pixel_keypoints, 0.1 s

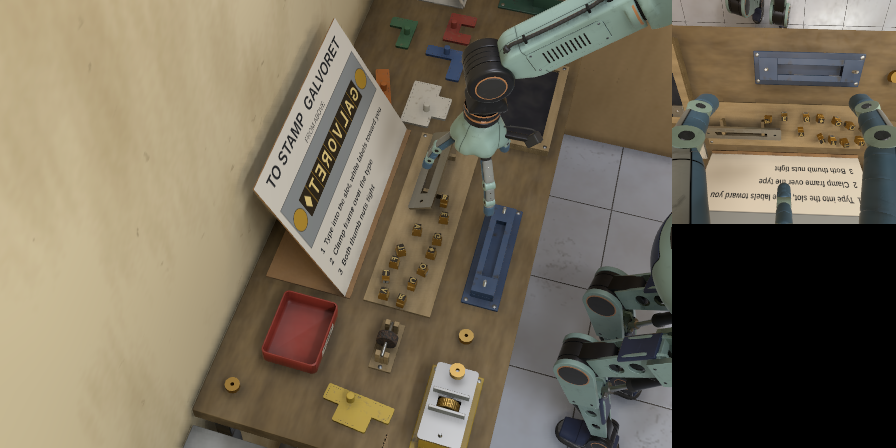R 241 -91 1592, 4 57 82, -72 58 -37, 142, tips 0 -82 147, 71 41 147, -71 41 147. Base. Camera 1422, -2 -58 -81

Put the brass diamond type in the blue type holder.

R634378495659408495595484494
